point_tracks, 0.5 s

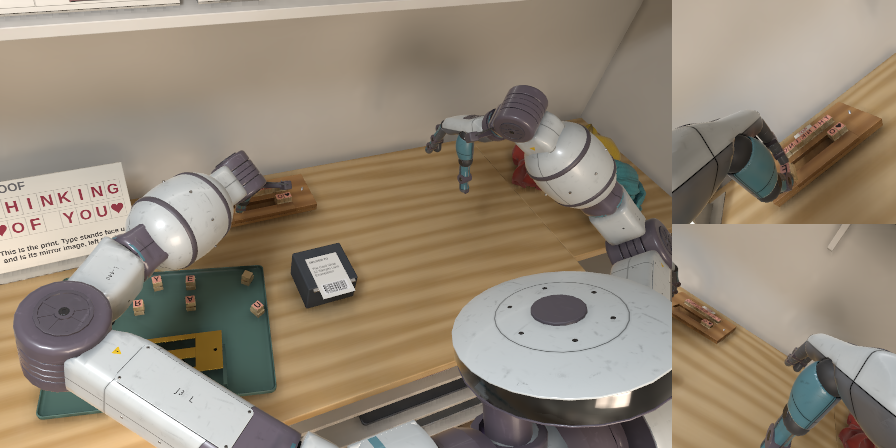R 261 -136 1239, -12 68 72, -39 -70 60, 119, tips 21 -14 152, 30 130 154, 6 130 155. L -235 -55 1291, -16 59 79, 25 80 -55, 3, tips 21 -41 152, 24 -75 155, 9 -55 79. Base. Camera 1018, 12 -68 -72
0: (462.4, 122.4, 1.153)
1: (463.2, 184.3, 1.198)
2: (432.4, 146.1, 1.281)
3: (0.021, -0.014, 0.152)
4: (0.030, 0.130, 0.154)
5: (0.006, 0.130, 0.155)
10: (238.8, 166.7, 1.197)
11: (238.4, 203.9, 1.285)
12: (237.0, 196.4, 1.298)
13: (0.021, -0.041, 0.152)
14: (0.024, -0.075, 0.155)
15: (0.009, -0.055, 0.079)
base: (0.000, 0.000, 0.000)

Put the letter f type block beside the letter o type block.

0: (462.1, 123.0, 1.154)
1: (463.0, 184.9, 1.199)
2: (432.1, 146.8, 1.282)
10: (274.9, 153.4, 1.258)
11: (271.9, 187.7, 1.350)
12: (268.8, 181.8, 1.359)
13: (0.024, -0.055, 0.148)
14: (0.027, -0.060, 0.150)
15: (0.009, -0.056, 0.078)
